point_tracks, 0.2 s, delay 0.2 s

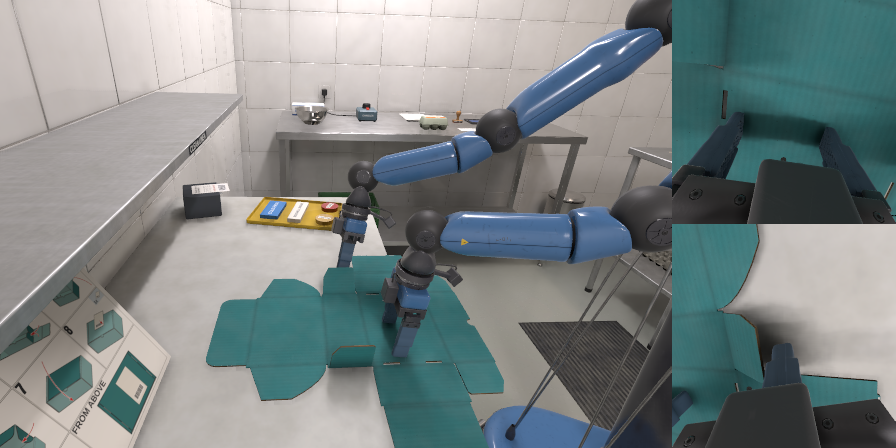R 17 104 974, -22 97 13, -15 -17 98, 0. L 115 212 774, -19 89 41, -8 -43 90, 85. Base. Camera 1387, 3 -90 -43
0: (352.9, 217.8, 0.958)
1: (342.7, 266.3, 0.964)
2: (341.4, 264.2, 0.984)
10: (410.3, 280.6, 0.725)
11: (388.4, 314.7, 0.821)
12: (400.1, 351.2, 0.727)
base: (0.000, 0.000, 0.000)

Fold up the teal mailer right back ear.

0: (353.5, 217.0, 0.933)
1: (343.2, 266.9, 0.939)
2: (341.7, 264.6, 0.959)
10: (410.3, 285.5, 0.730)
11: (388.8, 318.8, 0.826)
12: (400.5, 355.7, 0.732)
